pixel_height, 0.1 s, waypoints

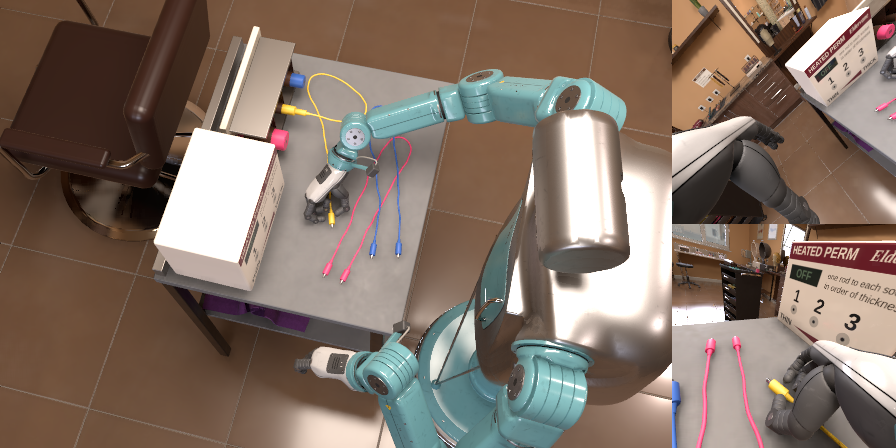R -77 1655 666, 17 88 -44, -93 0 -36, 10, tips 17 29 106, 18 65 108, 6 43 74. L -56 1426 276, 2 100 -1, 97 -2 -24, 96, tips 15 12 123, 21 -106 124, 4 -106 125. Base. Camera 1655, -4 93 37, 100 4 0

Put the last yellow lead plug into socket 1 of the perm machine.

R330219000500500500498t500499500i500495500m500500500 L335370229 B500499500
